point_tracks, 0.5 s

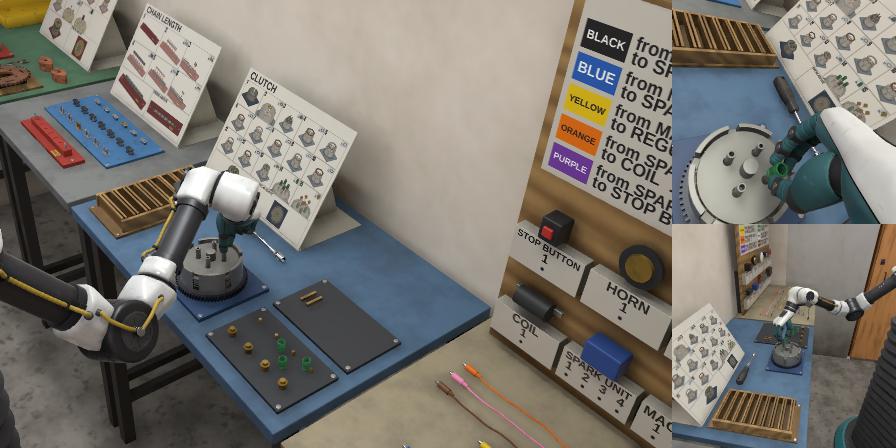R -227 39 1471, -25 78 58, 11 -57 81, 8, tips 15 34 124, 24 57 125, 6 57 125, -10 43 56, -22 41 51. Base. Camera 1852, 7 -82 -57
0: (233.7, 195.2, 1.401)
1: (222.3, 246.2, 1.460)
2: (225.5, 238.1, 1.482)
3: (0.015, 0.034, 0.124)
4: (0.024, 0.057, 0.125)
5: (0.006, 0.057, 0.125)
6: (-0.010, 0.043, 0.056)
7: (-0.022, 0.041, 0.051)
base: (0.000, 0.000, 0.000)

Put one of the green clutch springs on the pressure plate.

0: (222.5, 194.8, 1.404)
1: (221.3, 246.5, 1.466)
2: (223.6, 240.7, 1.482)
3: (0.016, 0.041, 0.122)
4: (0.023, 0.053, 0.124)
5: (0.006, 0.053, 0.123)
